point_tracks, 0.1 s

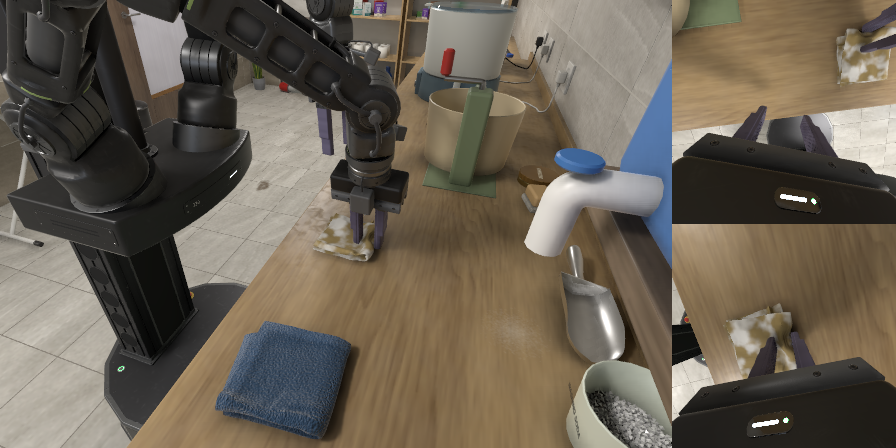R 58 24 662, 5 69 72, 93 24 -29, 27. L 6 -171 794, 6 85 52, -63 44 -64, 60. Camera 1296, 2 -82 -58
0: (368.3, 184.6, 0.575)
1: (355.1, 233.1, 0.669)
2: (380.3, 239.6, 0.655)
10: (334.1, 83.7, 0.732)
11: (325.6, 148.5, 0.769)
12: (349.0, 137.3, 0.820)

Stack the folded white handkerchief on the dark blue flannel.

0: (366.2, 184.6, 0.577)
1: (355.2, 233.5, 0.669)
2: (376.6, 239.0, 0.657)
10: (334.2, 83.7, 0.731)
11: (325.7, 148.5, 0.768)
12: (349.0, 137.3, 0.819)
